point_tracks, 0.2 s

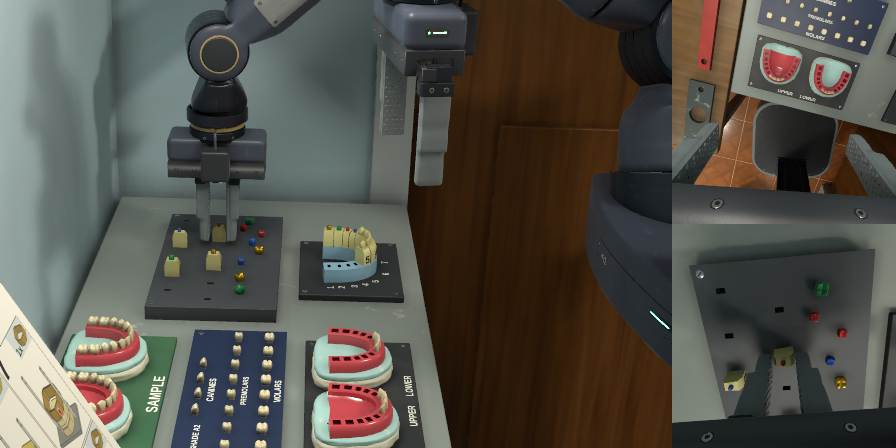R -140 6 1334, -3 92 40, 100 2 3, 20. L 60 -66 918, -4 92 40, -19 -40 90, 110. Base. Camera 580, 4 -92 -40
0: (216.6, 132.5, 1.286)
1: (200.5, 227.6, 1.334)
2: (234.1, 228.4, 1.335)
10: (418.3, -3.2, 0.870)
11: (390.1, 117.6, 0.977)
12: (429.5, 171.0, 0.860)
base: (0.000, 0.000, 0.000)

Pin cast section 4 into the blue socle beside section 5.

0: (216.4, 132.5, 1.286)
1: (201.7, 227.6, 1.334)
2: (232.8, 228.3, 1.335)
